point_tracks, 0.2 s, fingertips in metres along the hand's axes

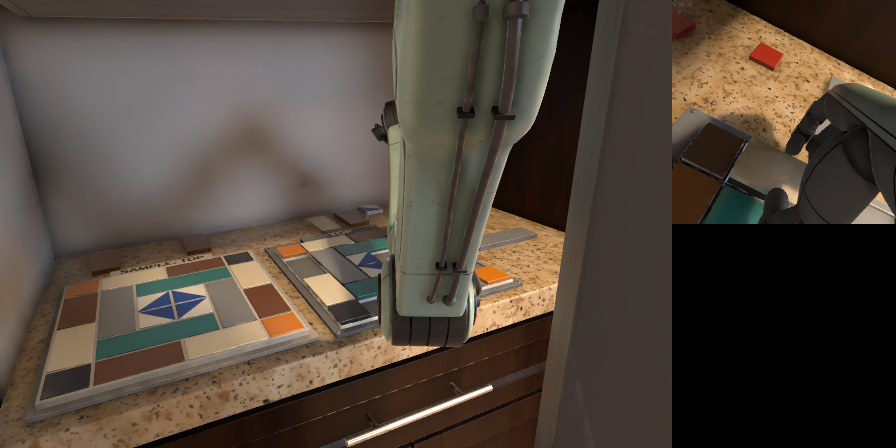R 179 14 894, -18 87 46, 91 -3 42, 26, tips 23 25 130, 23 85 131, 8 54 76, -14 52 67. Base. Camera 341, -3 -95 -32
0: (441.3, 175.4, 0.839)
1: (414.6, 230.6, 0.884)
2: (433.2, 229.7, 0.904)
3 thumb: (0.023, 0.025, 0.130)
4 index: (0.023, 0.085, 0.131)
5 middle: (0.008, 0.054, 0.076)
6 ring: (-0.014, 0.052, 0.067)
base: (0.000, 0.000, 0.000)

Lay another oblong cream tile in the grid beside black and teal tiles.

0: (441.2, 175.9, 0.841)
1: (418.0, 231.1, 0.888)
2: (430.5, 230.5, 0.901)
3 thumb: (0.023, 0.035, 0.127)
4 index: (0.025, 0.073, 0.126)
5 middle: (0.008, 0.054, 0.077)
6 ring: (-0.014, 0.051, 0.068)
